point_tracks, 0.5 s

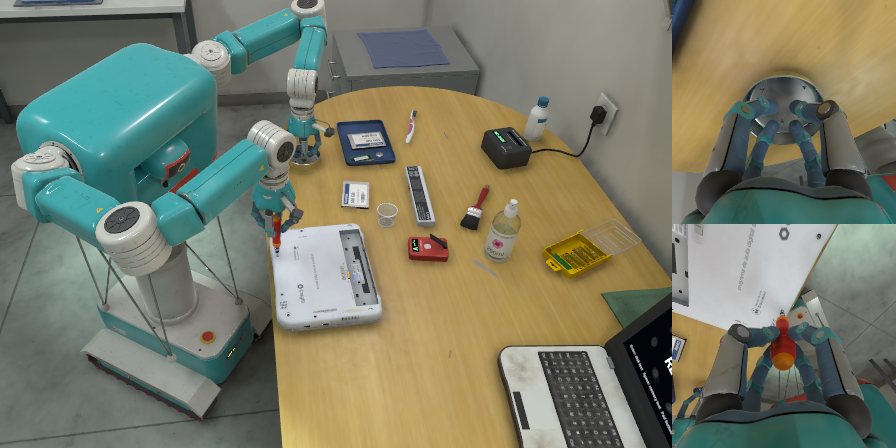R -127 6 1138, -5 71 70, -98 -16 10, 17, tips 0 -15 121, 14 0 122, 0 14 122, -16 0 122. L -90 -194 1492, -3 72 70, 16 69 -71, 22, tips 0 17 123, 17 0 123, 0 -18 124, -17 0 123. Base. Camera 1674, 3 -72 -69
0: (272.2, 182.1, 1.054)
1: (282.6, 227.4, 1.136)
2: (265.7, 224.5, 1.140)
3: (0.000, -0.015, 0.121)
4: (0.014, 0.000, 0.122)
5: (0.000, 0.014, 0.122)
6: (-0.016, 0.000, 0.122)
10: (301.8, 114.9, 1.408)
11: (303.2, 156.9, 1.477)
12: (301.4, 147.9, 1.506)
13: (0.000, 0.017, 0.123)
14: (0.017, 0.000, 0.123)
15: (0.000, -0.018, 0.124)
16: (-0.017, 0.000, 0.123)
base: (0.000, 0.000, 0.000)

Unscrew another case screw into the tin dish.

0: (273.0, 183.4, 1.056)
1: (279.7, 226.3, 1.143)
2: (269.6, 228.5, 1.137)
3: (0.000, 0.014, 0.098)
4: (-0.025, 0.007, 0.086)
5: (0.005, -0.025, 0.085)
6: (0.023, 0.008, 0.087)
10: (301.9, 115.0, 1.408)
11: (303.2, 157.0, 1.477)
12: (301.5, 148.0, 1.506)
13: (0.000, 0.018, 0.124)
15: (0.000, -0.018, 0.123)
16: (-0.018, 0.000, 0.124)
